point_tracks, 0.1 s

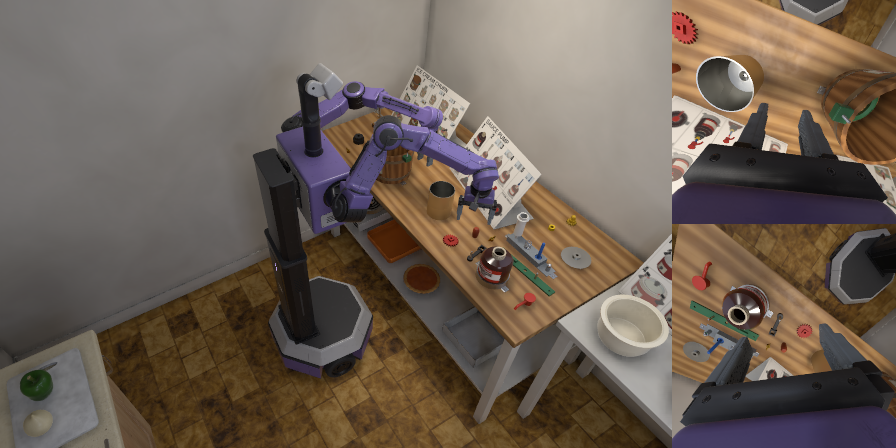R 485 -23 1702, 5 69 73, -96 -16 21, 94. L 374 -270 2035, 3 69 73, -59 -57 57, 44. Base. Camera 2335, -4 -69 -73
0: (479.0, 191.4, 1.614)
1: (489.9, 219.0, 1.690)
2: (456.6, 213.9, 1.714)
10: (427.2, 135.2, 1.948)
11: (418.8, 154.8, 2.054)
12: (429.4, 162.5, 2.017)
base: (0.000, 0.000, 0.000)

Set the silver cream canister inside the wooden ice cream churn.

0: (478.9, 191.5, 1.614)
1: (489.8, 219.1, 1.690)
2: (456.5, 214.0, 1.714)
10: (434.9, 149.3, 1.945)
11: (426.0, 168.5, 2.050)
12: (437.5, 175.9, 2.015)
